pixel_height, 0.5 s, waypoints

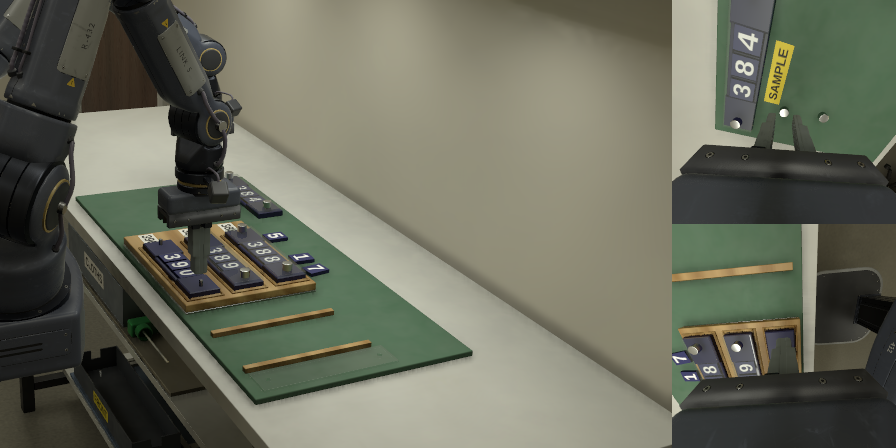R -166 650 1471, 0 100 0, -87 0 -48, 0. L -216 670 1952, 0 100 0, -78 0 -63, 24. Base. Camera 726, 2 36 93, 100 -6 0

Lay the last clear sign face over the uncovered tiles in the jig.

R222300075500500500500 L201170056500500500500 B500500500
